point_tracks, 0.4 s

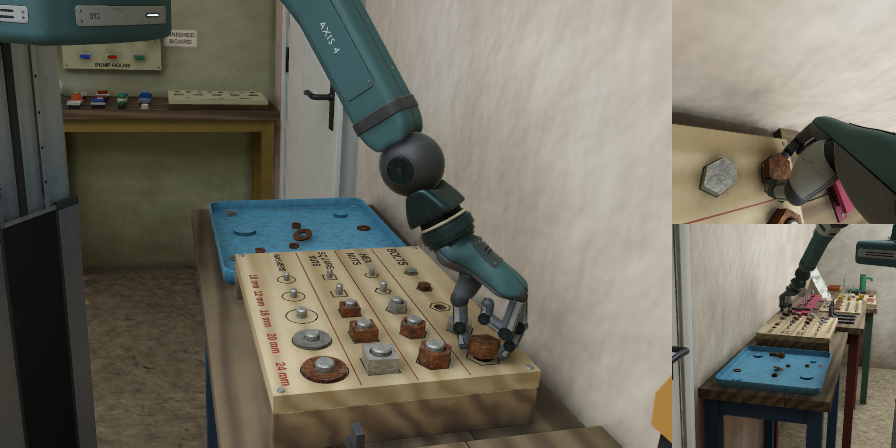R 181 146 821, -8 95 31, 90 20 -40, 19, tips 15 23 124, 15 69 125, 6 45 63. Base. Camera 486, 5 -95 -32
0: (499.1, 250.6, 0.784)
1: (468.5, 338.7, 0.828)
2: (500.0, 347.4, 0.813)
3: (0.015, 0.023, 0.124)
4: (0.015, 0.069, 0.125)
5: (0.006, 0.045, 0.063)
base: (0.000, 0.000, 0.000)

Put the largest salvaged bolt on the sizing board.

0: (497.2, 250.3, 0.790)
1: (474.1, 342.1, 0.826)
2: (493.7, 346.5, 0.817)
3: (0.015, 0.040, 0.120)
4: (0.018, 0.051, 0.120)
